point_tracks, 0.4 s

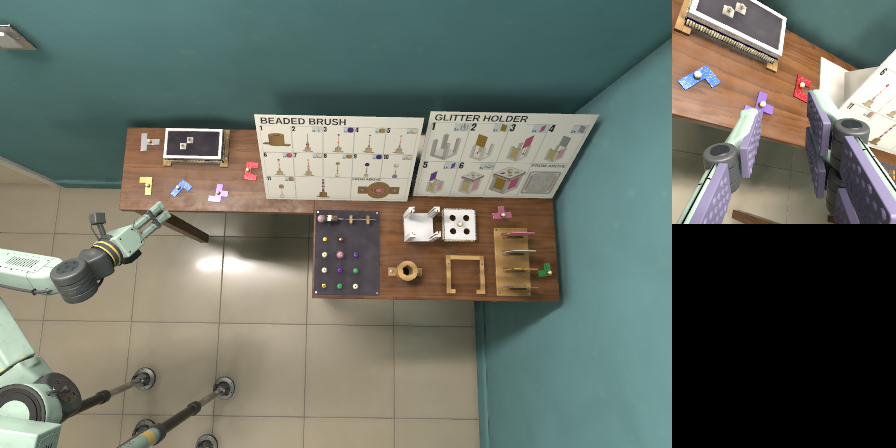R -437 -23 1069, 34 -55 76, 84 -18 -51, 30. Base. Camera 1296, 1 -18 -98
0: (118.6, 242.6, 0.978)
1: (147.4, 215.3, 1.082)
2: (160.6, 211.3, 1.057)
base: (0.000, 0.000, 0.000)

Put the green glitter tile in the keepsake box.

0: (118.9, 242.6, 0.978)
1: (147.5, 215.3, 1.082)
2: (160.7, 211.3, 1.057)
base: (0.020, -0.063, -0.171)
